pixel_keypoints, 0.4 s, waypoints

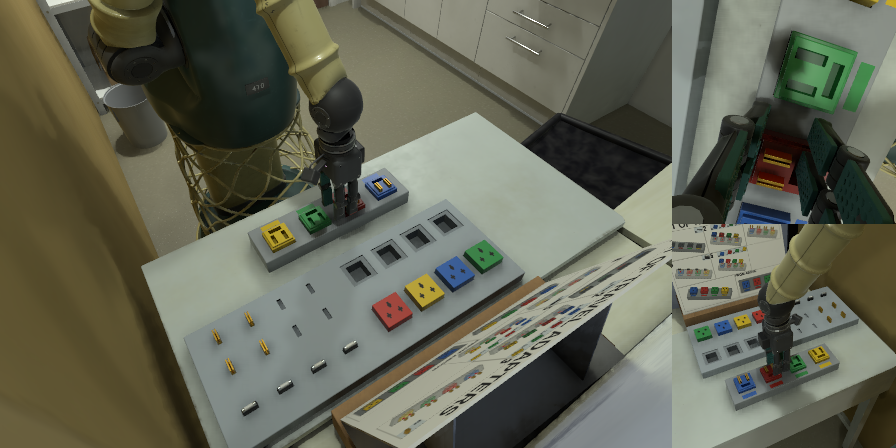R 7 -45 859, 3 63 78, -52 -65 55, 34. Camera 705, -4 -63 -77

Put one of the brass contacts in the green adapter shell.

R495396471505478474490452475
